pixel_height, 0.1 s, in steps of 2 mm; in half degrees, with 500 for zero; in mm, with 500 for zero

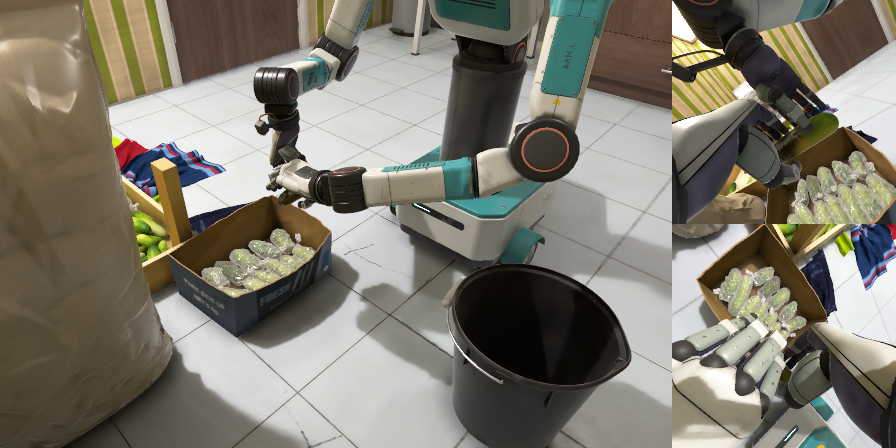R -71 564 906, 60 76 -26, -59 64 49, 25, tips 15 28 121, 22 68 123, 4 68 122, -13 64 119, -28 65 107. L -93 570 868, -31 85 42, 64 52 -57, 45, tips 15 -19 122, 21 -79 123, 4 -79 123, -12 -80 119, -27 -83 106. Camera 883, 0 60 80, 100 0 0

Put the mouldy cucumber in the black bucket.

R303181159500500500485t502524490i499482495m501493498r500496499l500501500 L292192156499500500498t500500500i500500500m500501500r500500500l500501500
